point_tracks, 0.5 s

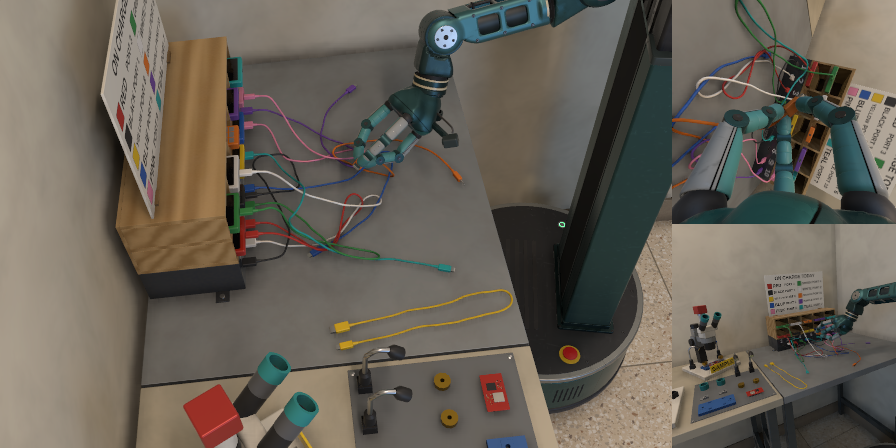R 51 -116 1284, -71 70 8, -61 -56 -57, 13, tips 0 -9 152, 22 13 155, -9 5 154. Base. Camera 1058, -6 -62 -78
0: (414.8, 107.1, 1.274)
1: (370.2, 162.0, 1.293)
2: (359.1, 150.3, 1.274)
3: (0.000, -0.009, 0.152)
4: (0.022, 0.013, 0.155)
5: (-0.009, 0.005, 0.154)
base: (0.000, 0.000, 0.000)

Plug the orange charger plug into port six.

0: (380.3, 98.3, 1.278)
1: (321.9, 135.8, 1.300)
2: (316.4, 125.4, 1.297)
3: (0.000, -0.003, 0.149)
4: (0.016, 0.009, 0.153)
5: (-0.003, 0.001, 0.151)
